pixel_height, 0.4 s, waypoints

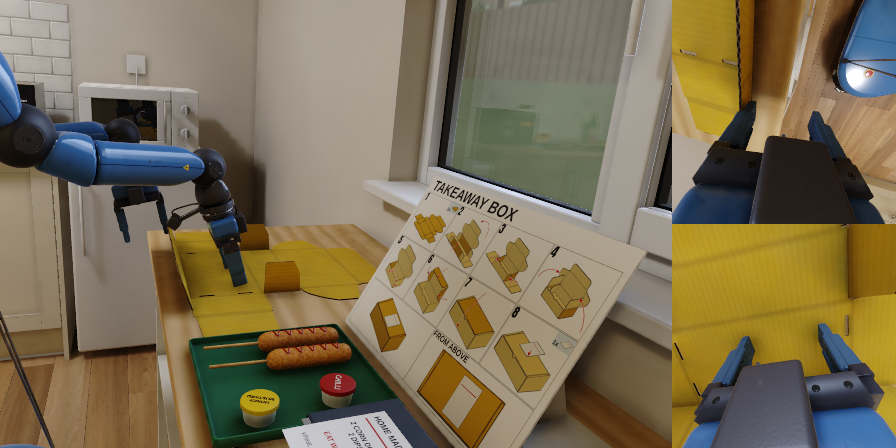R -183 399 1056, 25 96 10, 36 0 -93, 93. L -412 372 1197, 19 98 6, -92 20 -33, 76. Base. Camera 417, 2 26 97, 100 -7 0

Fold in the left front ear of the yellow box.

R233278000499499502501 L167235035500498504478 B500500500
